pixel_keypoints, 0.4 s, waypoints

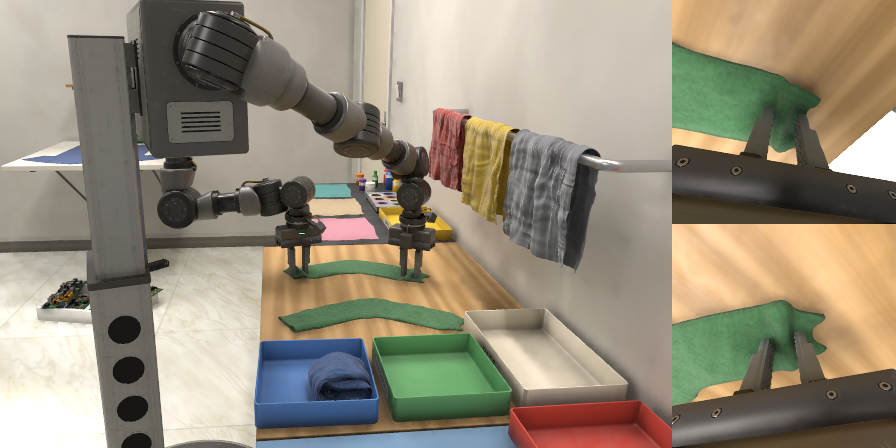R 193 125 1460, -1 96 28, 88 14 -45, 25. L -97 120 1469, -1 96 28, -89 12 -45, 25. Base. Camera 537, 1 -96 -28

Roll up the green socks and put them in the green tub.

R572505503564569501576573505 L464502503459569505470566501 B500500500
